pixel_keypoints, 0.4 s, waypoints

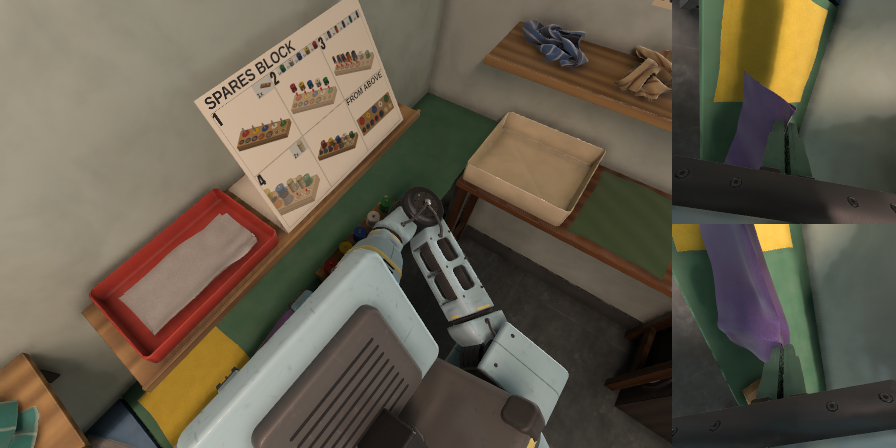R -82 198 812, -44 9 89, -63 -74 -24, 2. L -201 329 736, -44 9 90, -64 -73 -24, 2. Base. Camera 969, -6 -54 -84

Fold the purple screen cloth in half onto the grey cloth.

R482630453463623459459616461 L410762448392724454402737456 B500500500
